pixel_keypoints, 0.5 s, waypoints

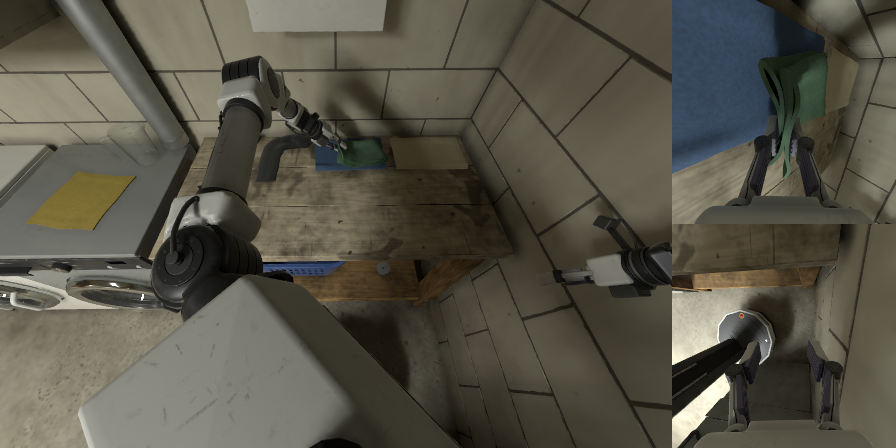R 503 126 524, -19 37 91, 98 6 18, 60. L 20 -307 924, 69 23 69, 71 -44 -55, 13. Camera 1550, 0 -54 -84

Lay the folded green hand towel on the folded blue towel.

R789566500 L474365529498383529494388522
